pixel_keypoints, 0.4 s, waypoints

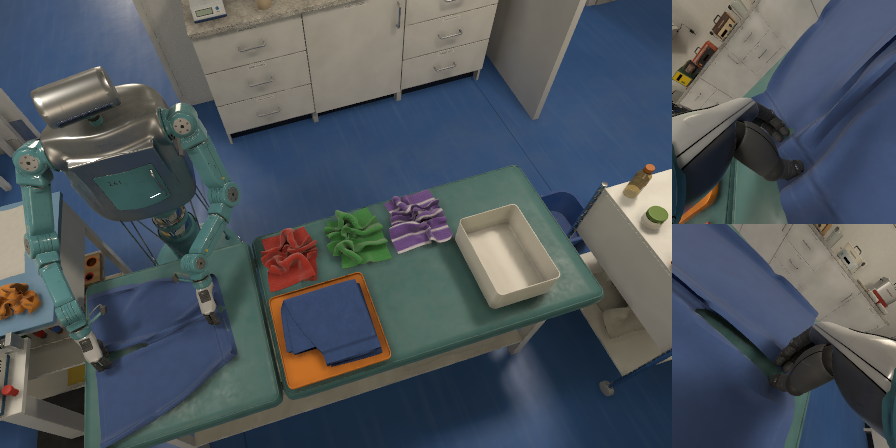R -799 471 1598, 7 55 83, 36 77 -53, 14, tips 15 32 124, 21 61 125, 4 61 125. L -445 326 1661, 7 55 83, -35 -77 54, 44, tips 15 -17 124, 20 -76 125, 4 -75 125. Base. Camera 2253, -7 -54 -84

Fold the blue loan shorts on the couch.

R254684501271692503273709499t499501500i500506502m499500501 L367610503375617505379644501t500501500i501497500m500496500 B500500500
